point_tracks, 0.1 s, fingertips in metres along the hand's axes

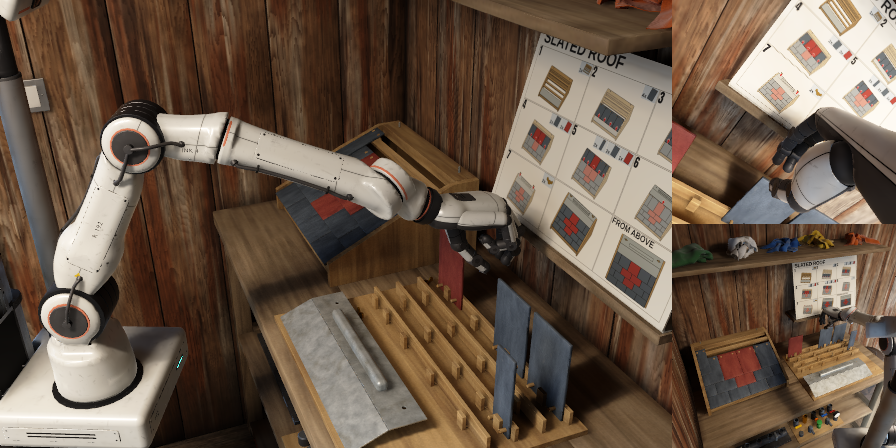R 295 65 1366, 41 77 49, 87 -49 5, 19, tips 21 46 177, 34 86 178, 9 86 178, -14 57 94, -30 55 84. Base. Camera 928, -4 -89 -46
0: (471.8, 207.8, 1.307)
1: (483.0, 262.7, 1.365)
2: (500.6, 252.6, 1.367)
3 thumb: (0.021, 0.046, 0.177)
4 index: (0.034, 0.086, 0.178)
5 middle: (0.009, 0.086, 0.178)
6 ring: (-0.014, 0.057, 0.094)
7 little: (-0.030, 0.055, 0.084)
base: (0.000, 0.000, 0.000)

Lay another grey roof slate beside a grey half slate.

0: (488.5, 221.8, 1.275)
1: (497.7, 277.1, 1.335)
2: (515.5, 266.9, 1.337)
3 thumb: (0.021, 0.046, 0.176)
5 middle: (0.009, 0.087, 0.178)
6 ring: (-0.014, 0.057, 0.093)
